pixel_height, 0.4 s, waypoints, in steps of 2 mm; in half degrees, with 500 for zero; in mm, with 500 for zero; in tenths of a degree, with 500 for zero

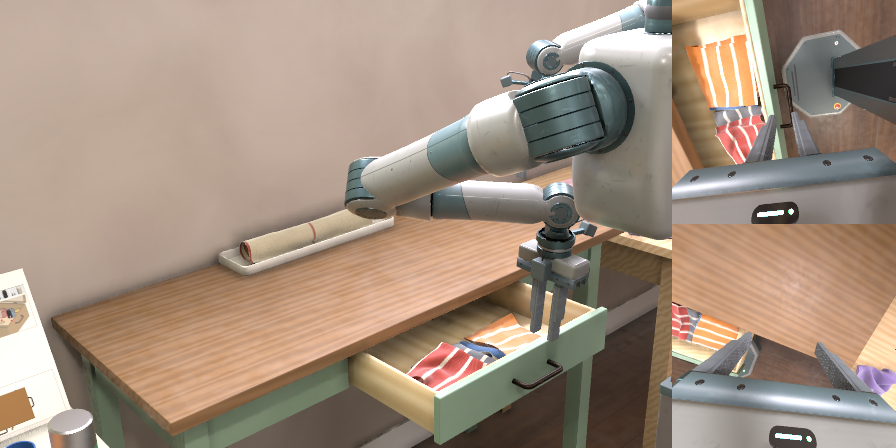R 449 545 1842, -6 100 6, 59 -2 81, 119. L 374 740 1380, -4 100 5, 63 7 -77, 30. Base. Camera 1622, -1 34 94, 100 4 0

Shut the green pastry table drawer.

R532164539500499499500 L547330441500500500500 B500500500
